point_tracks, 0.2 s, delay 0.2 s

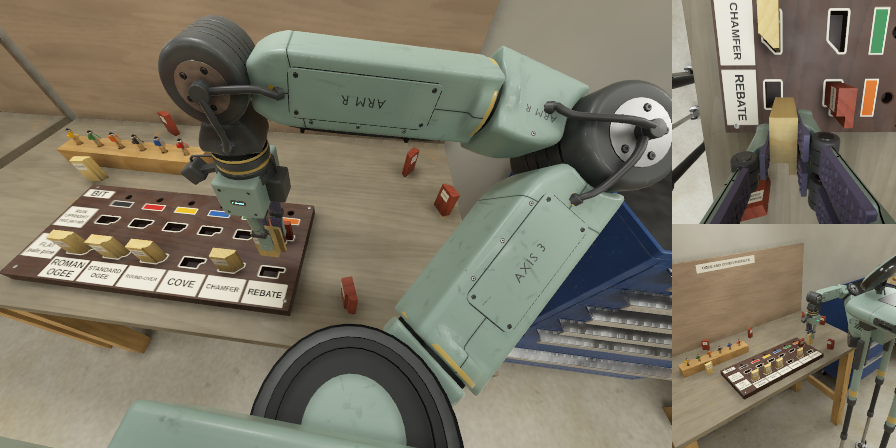R -112 18 413, -2 62 78, 14 -77 62, 18. Base. Head 9 52. Camera 470, 0 -62 -78
0: (249.9, 178.6, 0.320)
1: (264.0, 243.3, 0.402)
2: (271.1, 224.8, 0.425)
base: (0.000, 0.000, 0.000)
head: (0.150, 0.900)

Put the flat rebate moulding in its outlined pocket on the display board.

0: (247.7, 205.3, 0.340)
1: (262.6, 257.5, 0.427)
2: (266.2, 247.6, 0.440)
